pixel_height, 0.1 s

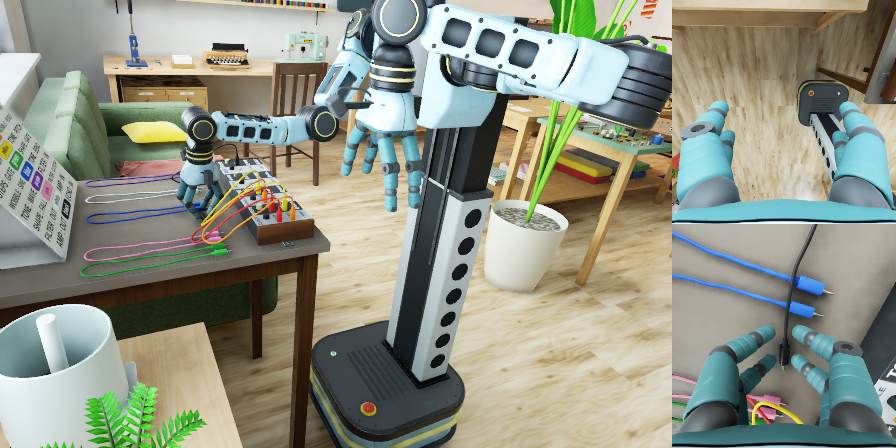R -300 497 1000, -7 99 9, 75 -1 66, 17, tips 19 -16 131, 19 17 131, -19 16 131, -19 -17 131. L 80 234 598, 0 100 0, -43 0 90, 112, tips 19 66 131, 19 -66 131, -19 -66 131, -19 66 131. Base. Camera 525, 4 46 89, 100 -8 0

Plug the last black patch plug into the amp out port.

R200214010500500500493t500505500i500495500m500495500r500505500 L377181291 B500500500
